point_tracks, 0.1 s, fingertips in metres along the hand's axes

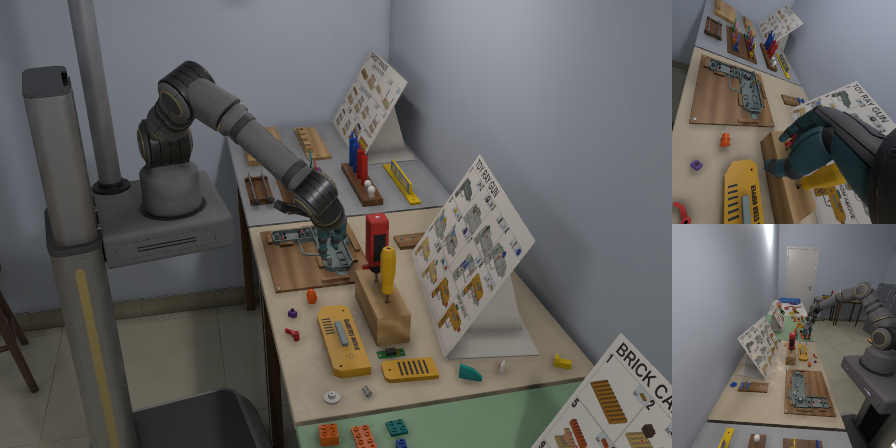R -12 50 1456, -10 83 55, 51 -43 74, 19, tips 12 17 104, 13 61 105, 6 36 63. Base. Camera 901, -1 -89 -46
0: (335.1, 197.9, 1.390)
1: (324.0, 252.2, 1.442)
2: (333.8, 243.5, 1.471)
3 thumb: (0.012, 0.017, 0.104)
4 index: (0.013, 0.061, 0.105)
5 middle: (0.006, 0.036, 0.063)
base: (0.000, 0.000, 0.000)

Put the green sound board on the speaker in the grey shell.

0: (333.8, 205.2, 1.325)
1: (321.5, 260.9, 1.379)
2: (334.9, 253.0, 1.404)
4 index: (0.012, 0.060, 0.105)
